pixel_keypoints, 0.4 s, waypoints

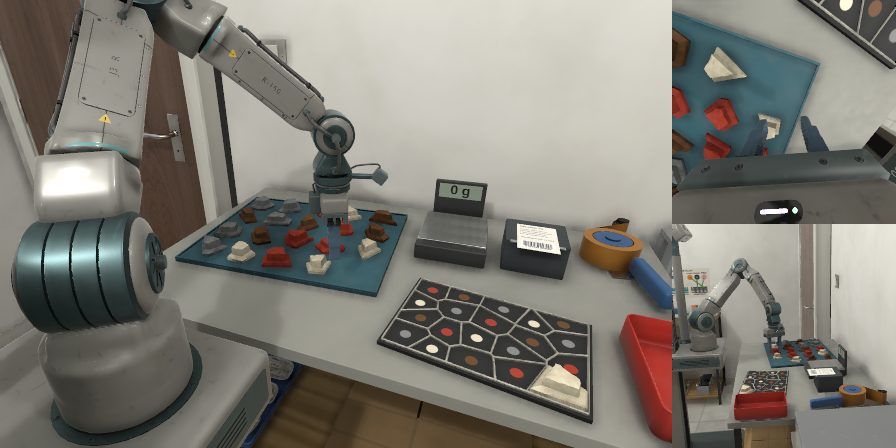R -5 44 782, 1 90 43, 7 42 -90, 47. Base. Camera 455, -1 -90 -43

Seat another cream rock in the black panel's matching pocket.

R481454546481524541484547545 B500500500
